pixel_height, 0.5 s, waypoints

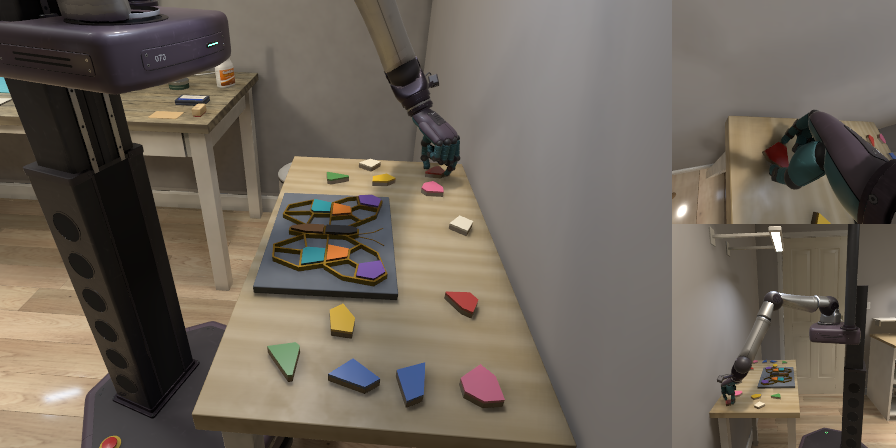R 245 423 917, 0 100 0, 75 0 -66, 24, tips 15 19 124, 15 73 125, 7 44 74, -10 40 66, -21 39 59. Base. Camera 444, 1 54 84, 100 -2 0

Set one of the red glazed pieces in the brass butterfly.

R437165024500500500493t499506500i500495500m499499500r500500499l500500500
